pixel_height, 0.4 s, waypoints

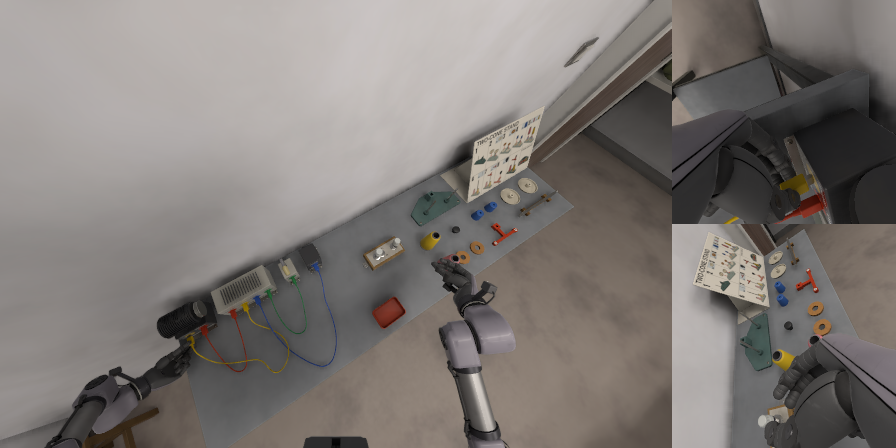R 307 652 171, -53 43 73, 80 53 27, 22, tips 15 28 124, 22 66 125, 5 65 125, -11 40 66, -27 38 59. L -513 889 -51, 64 9 76, 8 -100 4, 6, tips 15 -36 124, 21 -57 124, 5 -56 125, -12 -43 56, -28 -40 51. Base. Head 0 65. Camera 938, 0 91 42, 100 0 0

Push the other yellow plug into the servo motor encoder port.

R438263286500500500499t500499500i500500500m500500500r500500500l500500499 L189344048500500500494t504476491i499513495m500512494r500500500l500500499 B500500500 E500500
